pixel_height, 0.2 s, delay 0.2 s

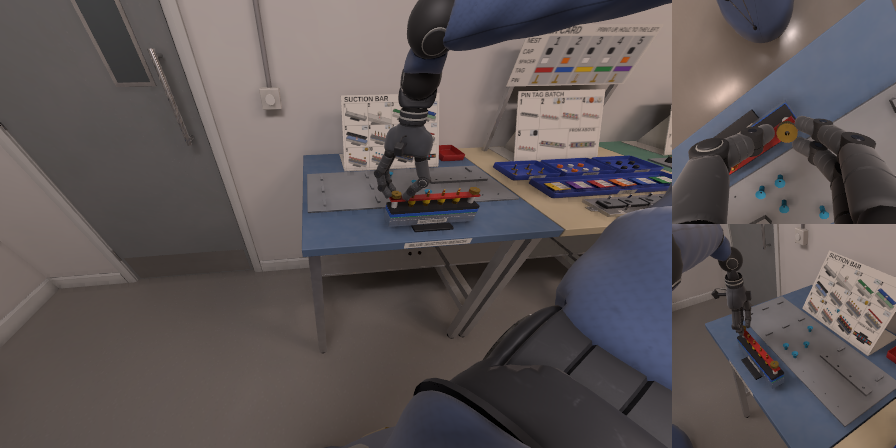R 172 322 543, 0 100 0, -84 0 55, 25, tips 0 -24 176, 15 23 178, -15 23 178. Base. Camera 429, 0 63 78, 100 0 0

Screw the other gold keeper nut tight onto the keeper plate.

R397190107500410500501t500500500i500500500m500500500
